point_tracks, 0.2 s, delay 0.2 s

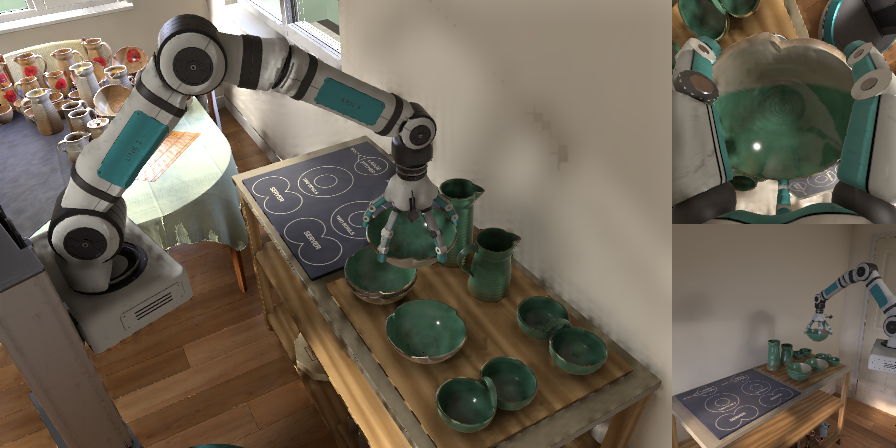R 156 19 1164, 6 79 61, -53 -49 69, 158, tips 0 -102 139, 94 -31 140, 58 79 141, -59 80 140, -96 -31 139. Base. Camera 1900, -6 -79 -61
0: (410.2, 184.8, 1.091)
1: (436.5, 254.7, 1.103)
2: (383.8, 212.0, 1.226)
3: (0.000, -0.102, 0.139)
4: (0.094, -0.031, 0.140)
5: (0.058, 0.079, 0.141)
6: (-0.059, 0.080, 0.140)
7: (-0.096, -0.031, 0.139)
base: (0.000, 0.000, 0.000)

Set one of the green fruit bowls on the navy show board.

0: (410.5, 184.3, 1.091)
1: (436.9, 254.2, 1.102)
2: (384.2, 211.6, 1.225)
3: (-0.001, -0.068, 0.149)
4: (0.049, -0.015, 0.149)
5: (0.028, 0.043, 0.150)
6: (-0.029, 0.040, 0.150)
7: (-0.045, -0.020, 0.149)
base: (0.078, 0.049, 0.000)
